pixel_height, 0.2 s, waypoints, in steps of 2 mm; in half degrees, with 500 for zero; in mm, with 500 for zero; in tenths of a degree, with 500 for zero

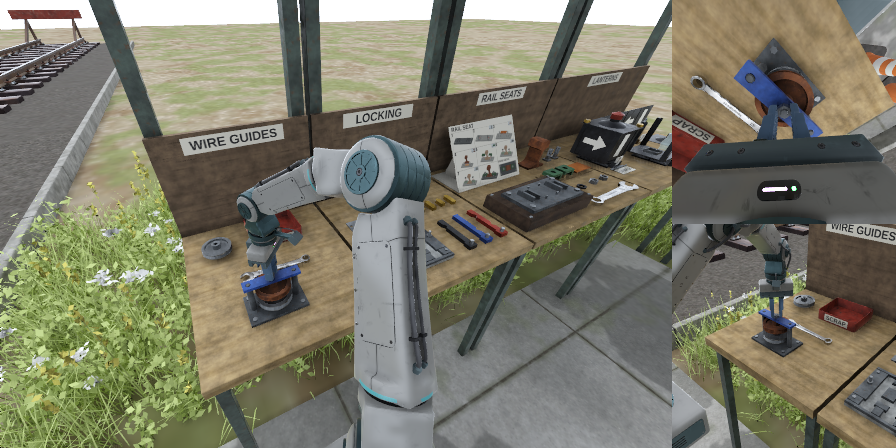R -175 577 552, 0 100 1, -22 1 -98, 18. Base. Camera 1504, 0 60 80, 100 0 0

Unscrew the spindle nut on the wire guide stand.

R269272462500443500482
